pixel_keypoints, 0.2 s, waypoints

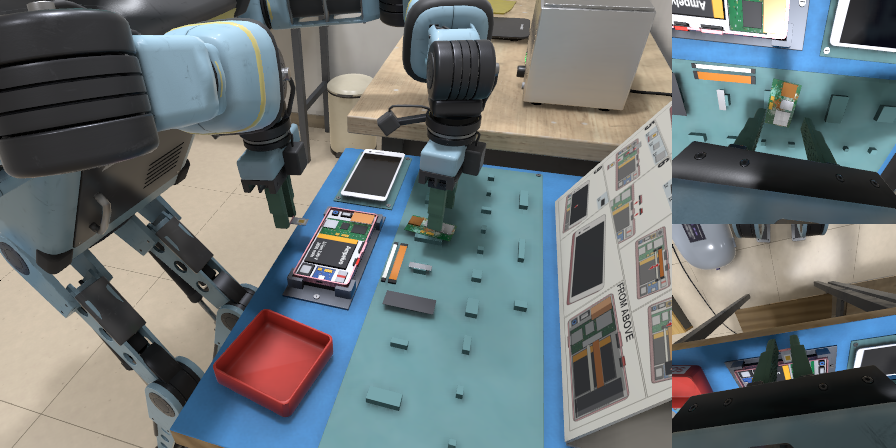R -76 -14 727, 12 80 58, 26 -59 76, 18. L 154 -20 720, 2 80 60, 44 -55 71, 50. Base. Camera 468, -4 -79 -61

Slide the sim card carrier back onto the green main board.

R442382531455495534459477527 L612369499610461499596499499 B501500500
